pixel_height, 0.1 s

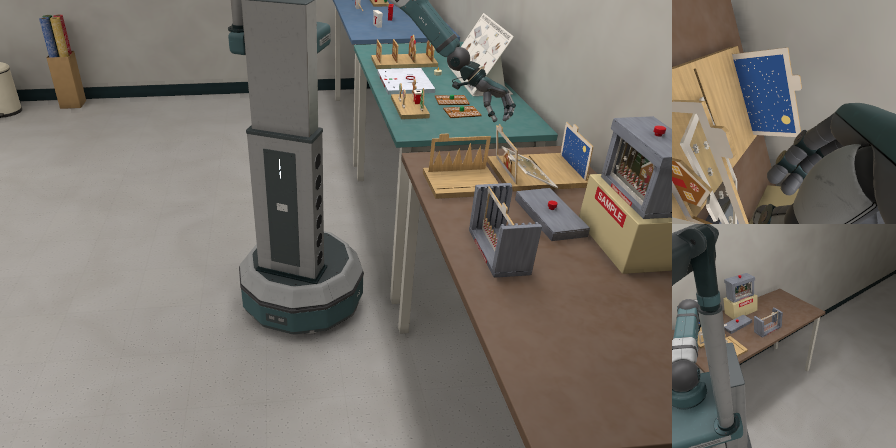R 544 768 1838, 15 79 -60, 98 -5 17, 21, tips 15 29 124, 21 64 125, 4 65 125. Base. Camera 974, 0 54 84, 100 0 0

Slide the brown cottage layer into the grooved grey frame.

R499117206500500500499t501500500i500500500m501500500 B530500492
